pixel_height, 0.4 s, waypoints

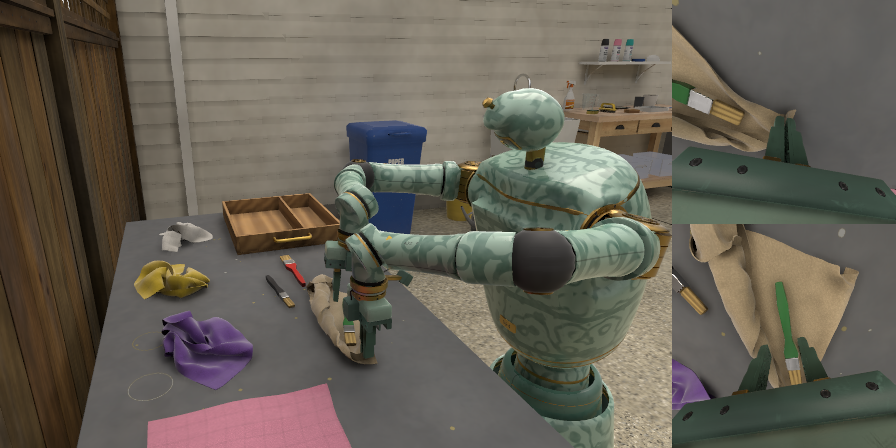R 22 502 945, -10 99 -3, 99 10 11, 37. L 59 533 783, 0 100 -1, 32 -1 -95, 2. Base. Camera 563, 0 33 94, 100 0 0

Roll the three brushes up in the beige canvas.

R347309036503504489500 L366348030501500500501 B500500500
